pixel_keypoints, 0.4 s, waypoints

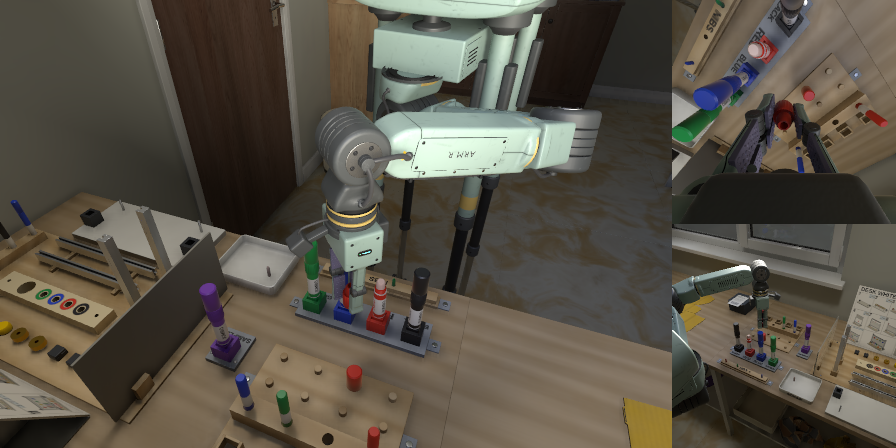R 23 105 597, 2 78 63, 36 58 -73, 23. Base. Camera 1355, -2 -78 -62

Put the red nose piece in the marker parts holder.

R495545495502626479494640510 B500500500
